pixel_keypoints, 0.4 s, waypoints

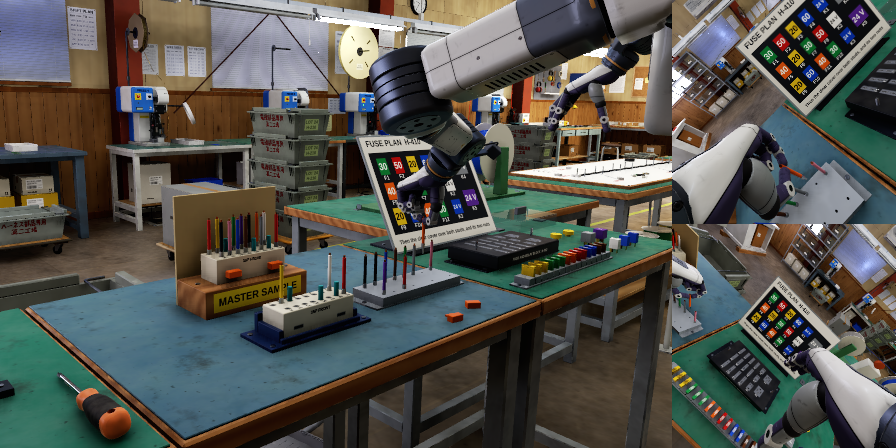R 546 -220 1364, -2 98 20, -80 -13 58, 96, tips 15 -12 123, 21 106 124, 4 106 125, -13 107 122, -28 104 102. L 175 3 1244, -6 96 28, 47 28 -84, 0, tips 18 -37 106, 20 -53 107, 6 -44 67, -10 -40 59, -21 -40 54. Base. Camera 372, 2 -98 -20

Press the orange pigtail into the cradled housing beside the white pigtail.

R745271500 L568385442565479442559475443t502487492i502512492m500500497r499499498l500499498 B500500500
